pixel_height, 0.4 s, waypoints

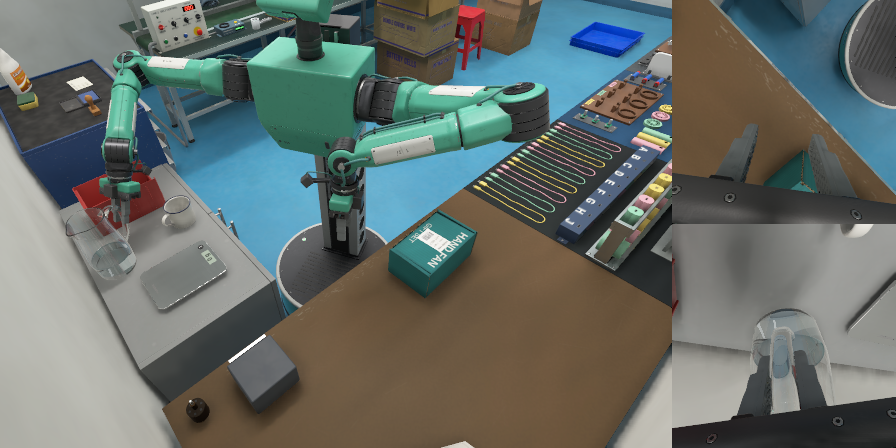R -704 827 854, -17 86 -47, 95 0 -33, 21. L -14 738 696, -3 99 -14, 25 14 96, 50. Base. Camera 931, -4 72 69, 100 5 0

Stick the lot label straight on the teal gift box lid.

R124220105500510500490 L344228193500500500500 B500500500
